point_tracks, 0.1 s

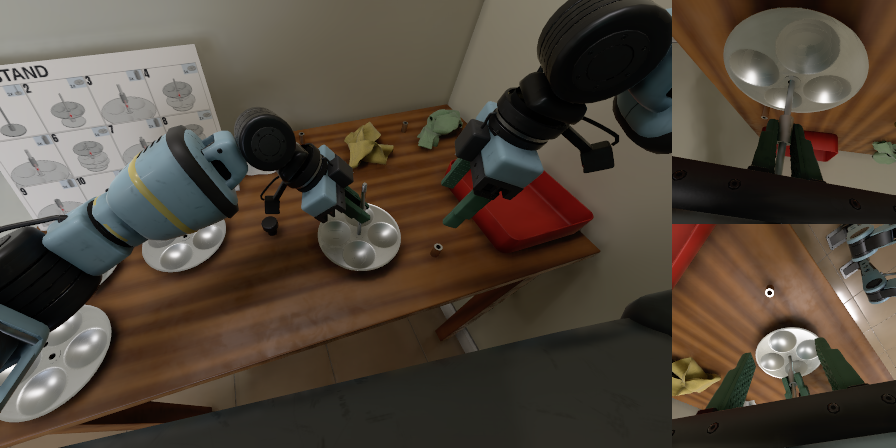R 173 -37 390, -21 54 81, -21 79 -58, 69. L 45 -23 470, 67 43 61, -3 -80 59, 15. Base. Camera 470, 0 -60 -80
0: (513.1, 131.1, 0.293)
1: (450.0, 177.1, 0.416)
2: (453.0, 221.4, 0.365)
10: (311.9, 173.9, 0.397)
11: (359.6, 202.7, 0.480)
12: (361.3, 217.9, 0.459)
base: (0.000, 0.000, 0.000)

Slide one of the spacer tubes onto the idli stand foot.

0: (513.0, 131.2, 0.293)
1: (449.9, 177.2, 0.416)
2: (452.9, 221.5, 0.365)
10: (312.4, 183.4, 0.413)
11: (358.8, 212.8, 0.492)
12: (359.7, 221.4, 0.480)
